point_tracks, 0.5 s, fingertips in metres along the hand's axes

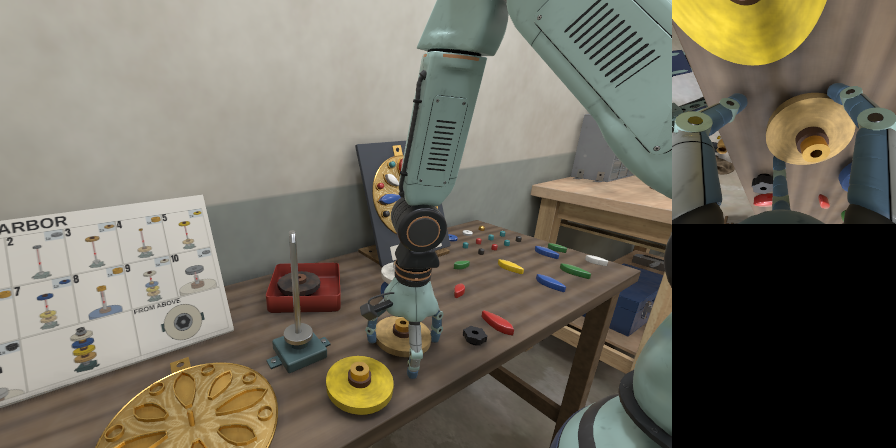R 131 227 616, 2 92 40, 0 -40 92, 106, tips 0 -55 149, 60 26 148, -59 25 147. Base. Camera 440, -1 -94 -33
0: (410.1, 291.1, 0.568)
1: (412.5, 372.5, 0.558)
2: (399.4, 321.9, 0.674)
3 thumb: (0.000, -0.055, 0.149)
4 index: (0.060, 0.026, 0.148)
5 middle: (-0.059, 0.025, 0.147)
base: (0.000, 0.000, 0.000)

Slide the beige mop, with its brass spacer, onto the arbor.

0: (410.7, 284.3, 0.562)
1: (411.9, 362.4, 0.561)
2: (400.4, 317.8, 0.663)
4 index: (0.039, 0.022, 0.149)
5 middle: (-0.038, 0.022, 0.148)
